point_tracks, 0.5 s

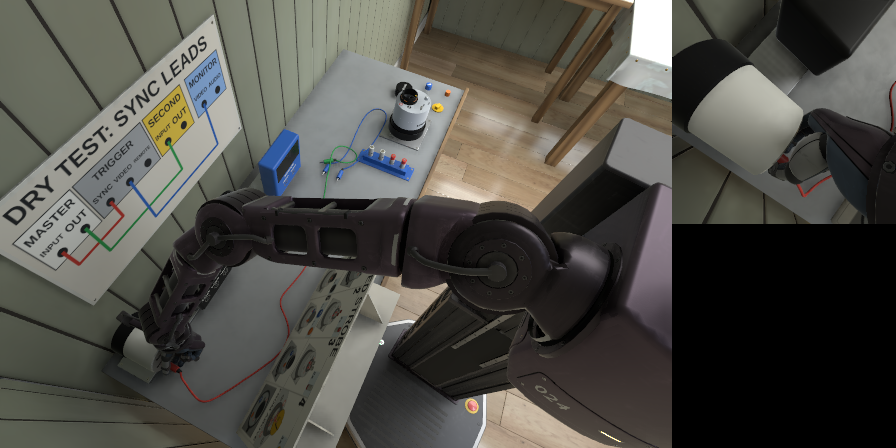R -339 292 753, -37 88 29, 28 -19 94, 21, tips 12 22 105, 19 56 105, 5 56 105, -8 34 52, -18 33 47. Base. Camera 1644, 5 -49 -87
0: (186.4, 317.1, 0.718)
1: (164.8, 369.2, 0.734)
2: (178.7, 358.3, 0.773)
3: (0.012, 0.022, 0.105)
4: (0.019, 0.056, 0.105)
5: (0.005, 0.056, 0.105)
6: (-0.008, 0.034, 0.052)
7: (-0.018, 0.033, 0.047)
base: (0.000, 0.000, 0.000)

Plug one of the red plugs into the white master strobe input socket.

0: (188.4, 318.8, 0.717)
1: (166.7, 370.8, 0.733)
2: (181.9, 360.5, 0.771)
3: (0.012, 0.023, 0.105)
6: (-0.008, 0.034, 0.055)
7: (-0.018, 0.033, 0.049)
